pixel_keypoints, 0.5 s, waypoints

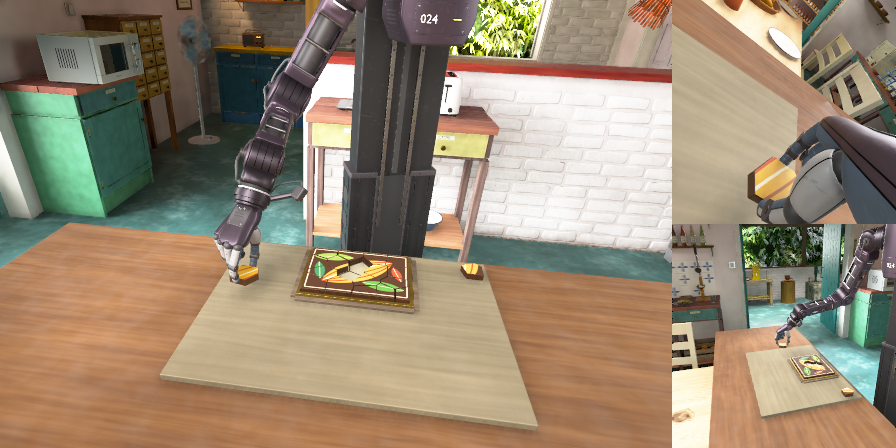R -164 83 731, -4 88 48, -41 42 -81, 25, tips 13 14 104, 13 64 105, 5 38 54, -8 35 48, -18 34 44. Base. Camera 497, 4 -88 -48

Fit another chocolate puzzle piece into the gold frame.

R414477508417559499420572516t500508499i500492499m500500500r500498501l500500501 B500501500
